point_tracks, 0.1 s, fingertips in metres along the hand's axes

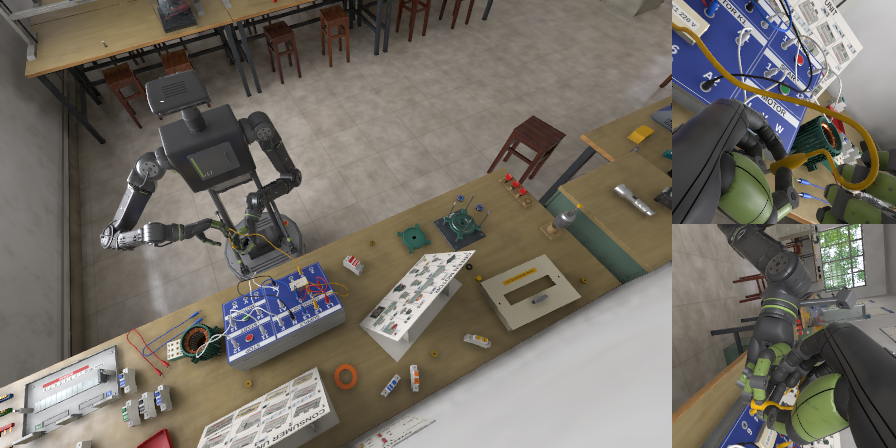R -437 57 1162, 64 57 51, 56 -80 21, 25, tips 15 27 125, 21 67 126, 4 67 125, -13 67 121, -27 69 109. L -398 101 1186, -73 66 -18, -68 -70 19, 0, tips 17 -36 105, 19 -56 108, 6 -45 63, -10 -43 56, -22 -42 51. Base. Camera 2018, -4 -51 -86
0: (193.0, 219.7, 1.100)
1: (216.8, 242.8, 1.157)
2: (224.3, 233.1, 1.167)
3 thumb: (0.015, 0.027, 0.125)
4 index: (0.021, 0.067, 0.126)
5 middle: (0.004, 0.067, 0.125)
6 ring: (-0.013, 0.067, 0.121)
7 little: (-0.027, 0.069, 0.109)
10: (256.8, 228.4, 1.208)
11: (231.4, 247.0, 1.188)
12: (234.5, 250.7, 1.184)
13 thumb: (0.017, -0.036, 0.105)
14 index: (0.019, -0.056, 0.108)
15 middle: (0.006, -0.045, 0.063)
16 ring: (-0.010, -0.043, 0.056)
17 little: (-0.022, -0.042, 0.051)
base: (0.000, 0.000, 0.000)

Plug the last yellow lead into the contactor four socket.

0: (190.3, 216.7, 1.096)
1: (213.7, 240.6, 1.152)
2: (221.4, 231.1, 1.162)
3 thumb: (0.014, 0.027, 0.124)
10: (256.8, 228.4, 1.208)
11: (231.4, 247.0, 1.188)
12: (234.6, 250.7, 1.184)
13 thumb: (0.018, -0.046, 0.100)
14 index: (0.020, -0.045, 0.101)
16 ring: (-0.010, -0.042, 0.056)
